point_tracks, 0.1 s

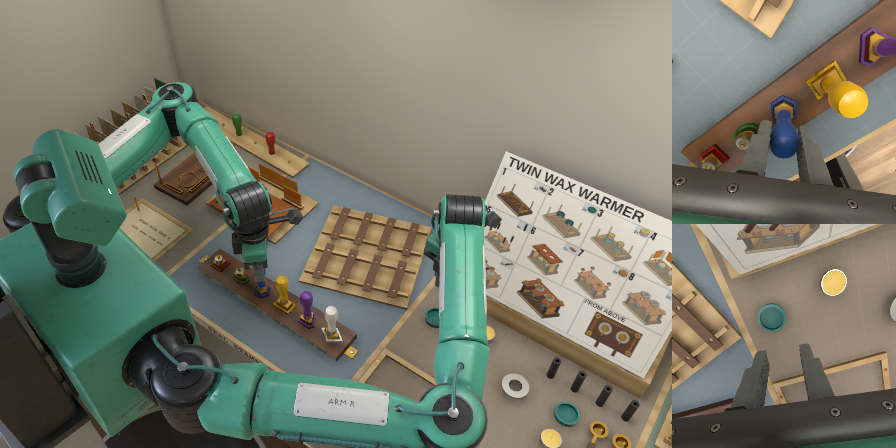R 228 126 1277, 1 68 73, 71 51 -49, 32. L -167 102 1373, 2 68 73, 11 73 -68, 25. Base. Camera 1166, -1 -68 -73
0: (454.8, 246.2, 1.189)
1: (437.3, 278.0, 1.289)
2: (457.5, 292.2, 1.264)
10: (252.2, 232.7, 1.286)
11: (258.7, 277.7, 1.358)
12: (258.0, 261.6, 1.389)
base: (0.000, 0.000, 0.000)

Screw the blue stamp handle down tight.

0: (454.7, 246.1, 1.189)
1: (437.3, 277.9, 1.289)
2: (457.5, 292.2, 1.264)
10: (252.9, 232.9, 1.286)
11: (258.2, 276.1, 1.362)
12: (259.8, 263.5, 1.386)
